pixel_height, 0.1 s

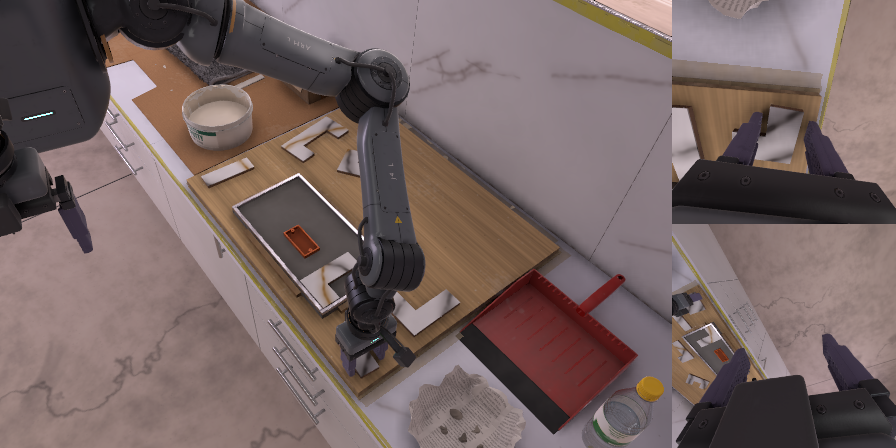R -335 490 384, 0 100 0, -92 0 -40, 94. L 51 936 486, 0 100 0, -86 0 -51, 54. Base. Camera 975, 0 76 66, 100 0 0

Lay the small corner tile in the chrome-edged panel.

R035251485 L363359035500500500500 B500500500
